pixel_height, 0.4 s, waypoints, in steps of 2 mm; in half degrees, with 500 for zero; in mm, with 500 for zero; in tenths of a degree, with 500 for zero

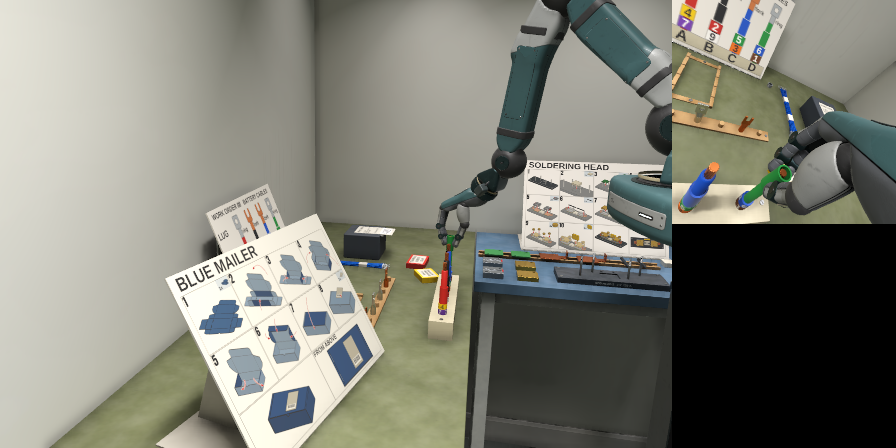R 280 376 1320, -8 100 -4, -68 -2 73, 9, tips 16 35 124, 24 59 125, 7 59 125. Base. Camera 1339, 0 25 97, 100 0 0

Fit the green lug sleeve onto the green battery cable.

R449259457500500500491t500501500i499500500 B500500500
